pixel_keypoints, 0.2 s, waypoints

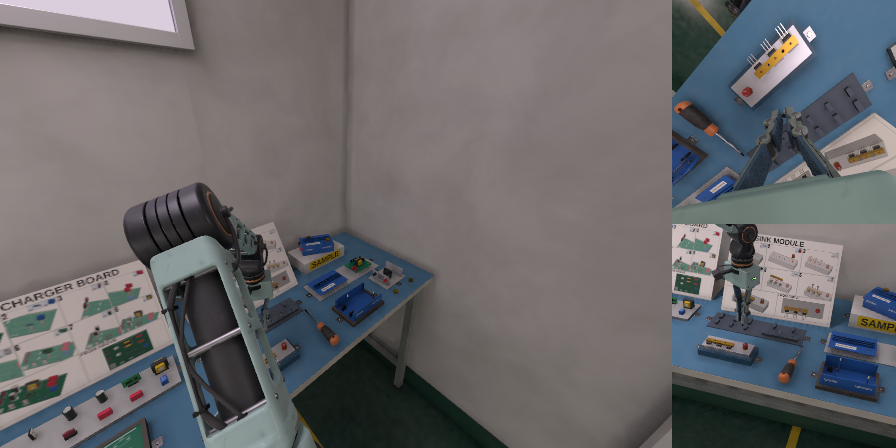R -234 313 769, -1 90 43, -96 11 -26, 8. Base. Camera 1569, 0 -91 -42

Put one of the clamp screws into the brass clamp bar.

R419608480426651483420656478 B500500500
